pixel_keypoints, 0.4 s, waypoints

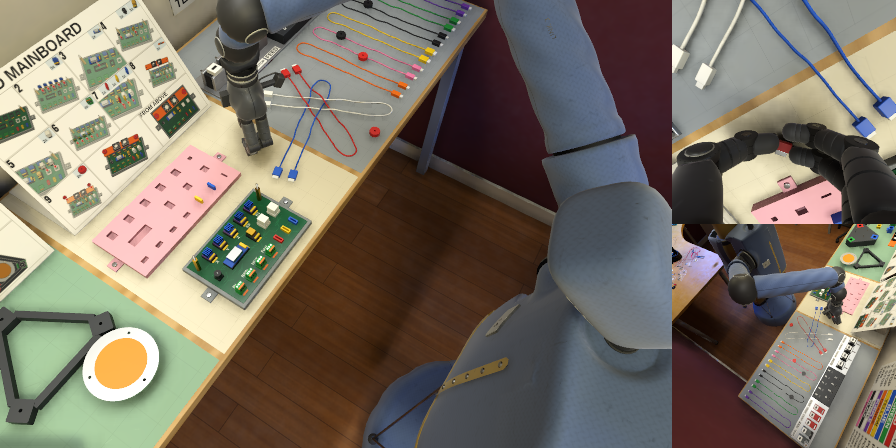R -187 -189 1118, -5 52 85, 43 78 -45, 7, tips 0 -17 159, 15 7 159, -15 17 161. Base. Camera 1618, 3 -52 -85

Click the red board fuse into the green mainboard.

R408303483412359484415368486t500503498i500500500m500494498 B500500500
